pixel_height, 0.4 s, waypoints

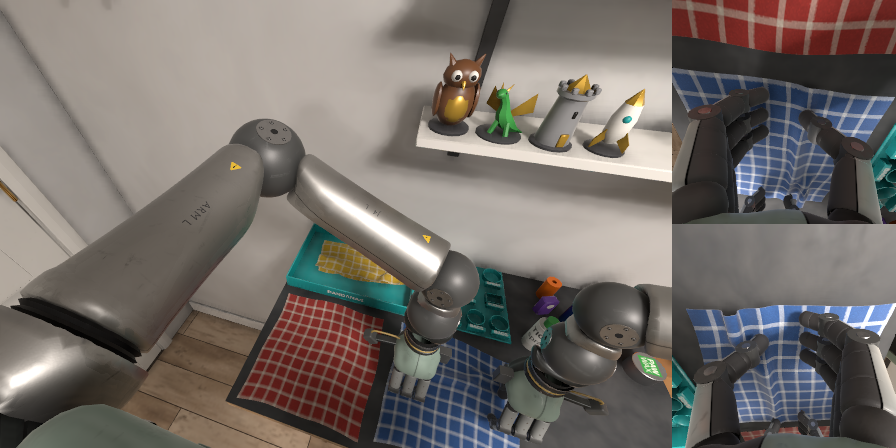R 317 623 155, -1 100 -3, -31 -3 -95, 32, tips 0 -26 145, 23 24 146, 0 24 146, -23 24 147. L 142 623 216, -1 100 -2, 31 2 95, 32, tips 0 25 145, 23 -24 146, 0 -24 146, -23 -24 146. Base. Camera 650, 0 69 72, 100 0 0

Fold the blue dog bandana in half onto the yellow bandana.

R503407022500500500501t500499500i500500500m500500500r500500500 L406372022500500500501t500500500i500500500m500500500r500500500 B500500500
